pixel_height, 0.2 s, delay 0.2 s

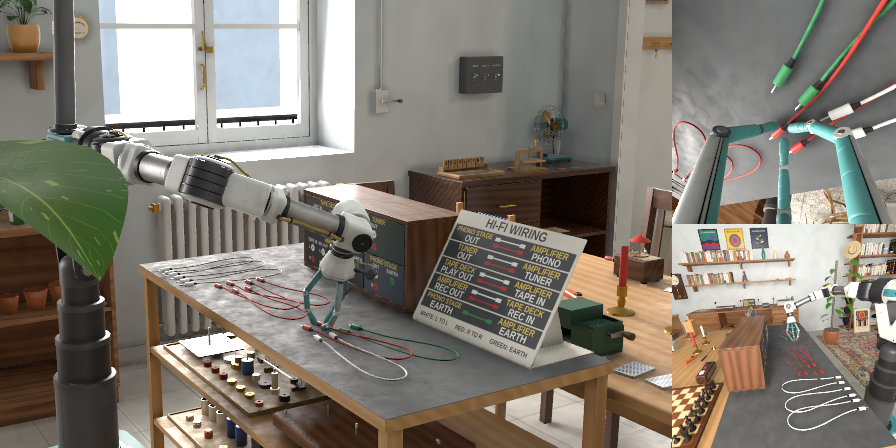R -35 686 2137, -23 93 28, -63 7 -77, 18, tips 0 -16 200, 11 7 198, -15 9 200. Base. Camera 700, 0 20 98, 100 0 0

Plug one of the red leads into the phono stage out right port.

R321324009500500500504t500499500i505503503m500500500 B500500500
